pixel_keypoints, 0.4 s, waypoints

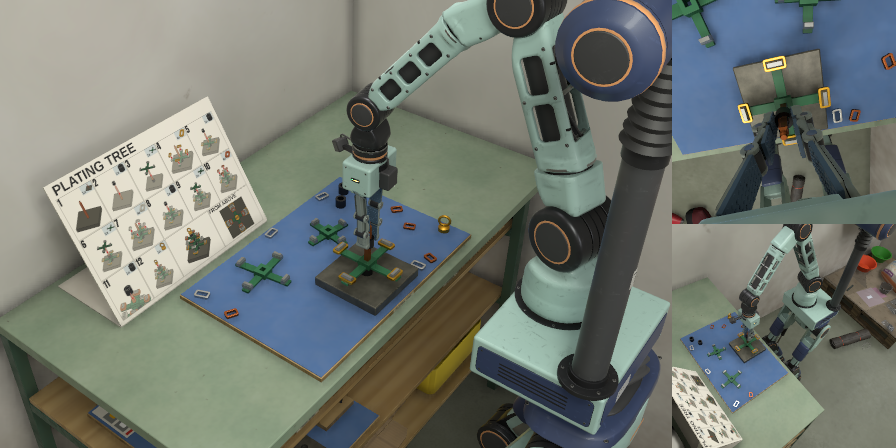R 62 19 1643, 0 79 61, 56 -51 65, 21. Base. Camera 1156, 0 -79 -61

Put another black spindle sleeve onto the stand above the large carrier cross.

R532458512526539513535525511 B500500500
